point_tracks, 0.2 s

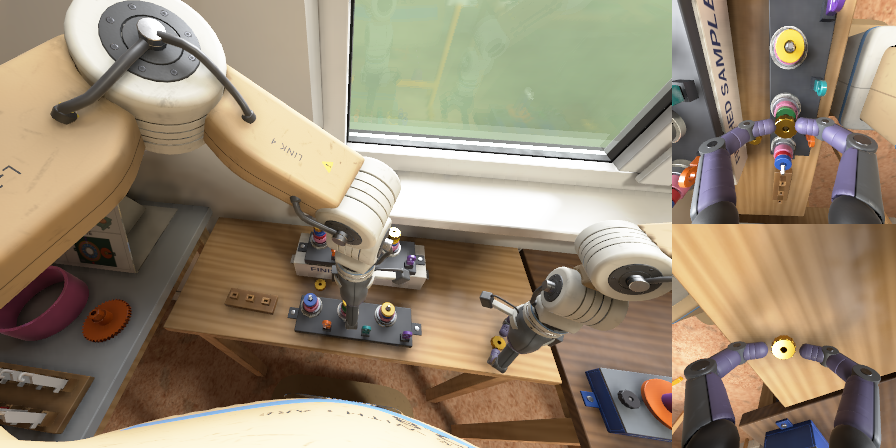R 327 243 545, 0 62 79, 61 -62 49, 33, tips 0 -25 130, 0 24 130. L 29 153 534, 0 60 80, -4 80 -60, 19, tips 0 20 130, 0 -16 131. Base. Camera 584, 0 -61 -79
0: (530.5, 324.1, 0.450)
1: (492.4, 354.3, 0.532)
2: (500.7, 332.4, 0.558)
3: (0.000, -0.025, 0.130)
4: (0.000, 0.024, 0.130)
10: (353.1, 272.9, 0.439)
11: (349.7, 310.3, 0.523)
12: (349.9, 291.0, 0.546)
13: (0.000, 0.020, 0.130)
14: (0.000, -0.016, 0.131)
base: (0.000, 0.000, 0.000)

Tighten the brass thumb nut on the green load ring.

0: (530.6, 324.2, 0.450)
1: (492.4, 354.4, 0.532)
2: (500.8, 332.4, 0.558)
3: (0.000, -0.026, 0.130)
10: (353.8, 273.4, 0.438)
11: (354.9, 312.4, 0.520)
12: (346.4, 290.1, 0.548)
13: (0.000, 0.026, 0.130)
14: (0.000, -0.021, 0.131)
